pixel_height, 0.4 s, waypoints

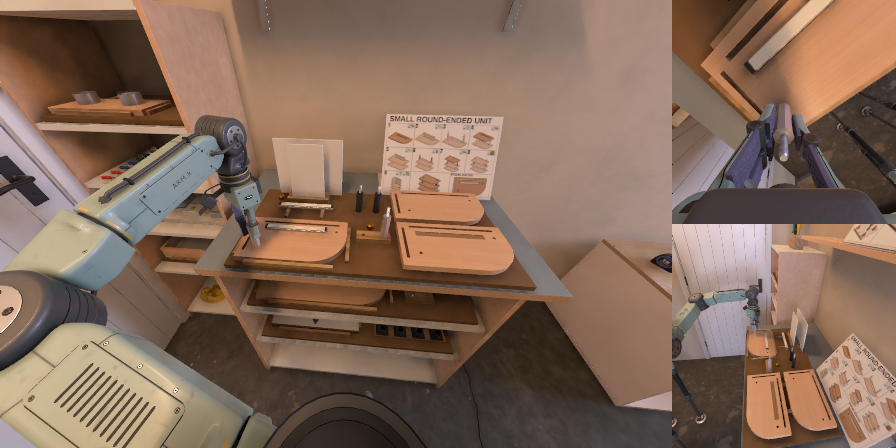R -223 394 447, 0 100 0, 71 0 -70, 20. Base. Head 5 40. Camera 488, 0 64 77, 100 0 0

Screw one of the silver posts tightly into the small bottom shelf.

R251228096500612500480 B500500500
